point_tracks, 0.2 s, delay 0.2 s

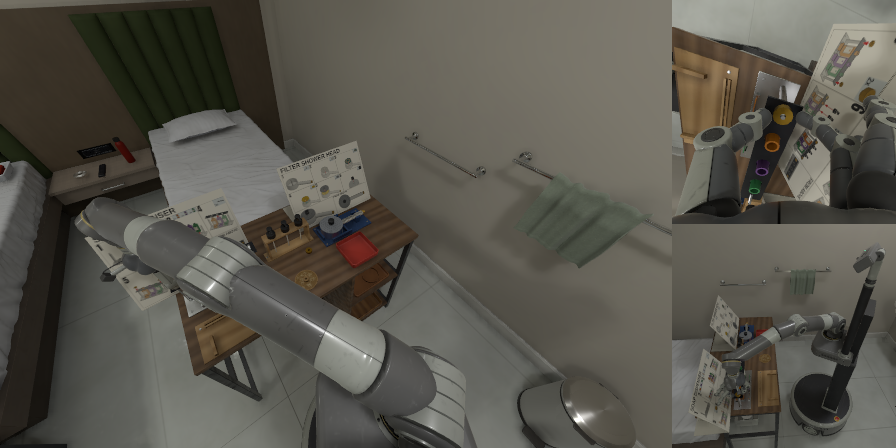R -533 175 752, 0 67 74, -77 -48 43, 33, tips 0 -29 176, 30 108 170, 0 27 178, -30 112 168. Base. Camera 822, 0 -68 -74
0: (147.0, 256.5, 0.663)
1: (173.0, 282.4, 0.741)
2: (165.4, 272.9, 0.763)
3: (0.000, -0.029, 0.176)
4: (0.030, 0.108, 0.170)
5: (0.000, 0.027, 0.178)
6: (-0.030, 0.112, 0.168)
base: (0.000, 0.000, 0.000)

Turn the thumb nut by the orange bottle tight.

0: (146.4, 256.8, 0.662)
1: (177.7, 277.0, 0.753)
2: (159.7, 279.0, 0.748)
3: (0.000, -0.029, 0.175)
4: (0.030, 0.124, 0.158)
6: (-0.030, 0.123, 0.159)
